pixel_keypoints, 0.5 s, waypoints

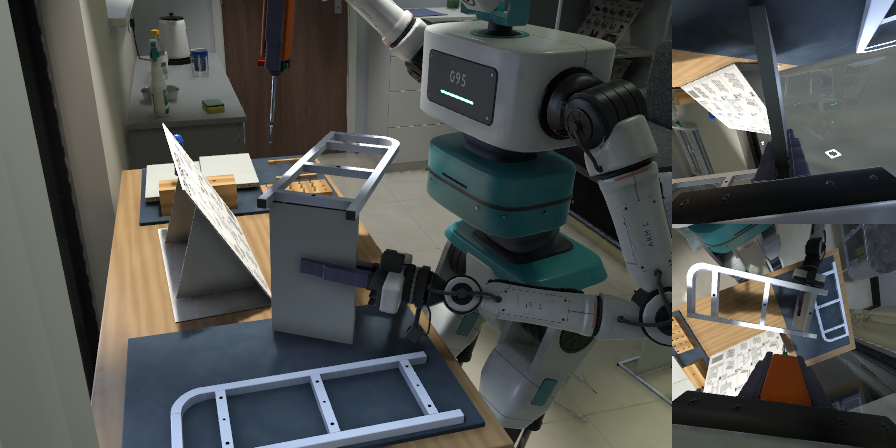R -95 -267 1033, -11 93 34, -23 31 -92, 42. L -46 66 1066, -96 -19 21, -27 39 -88, 12. Base. Camera 675, 0 -90 -43

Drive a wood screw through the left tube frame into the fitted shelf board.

R482180414476299421479310427 L541577500470559504474550494 B500500500
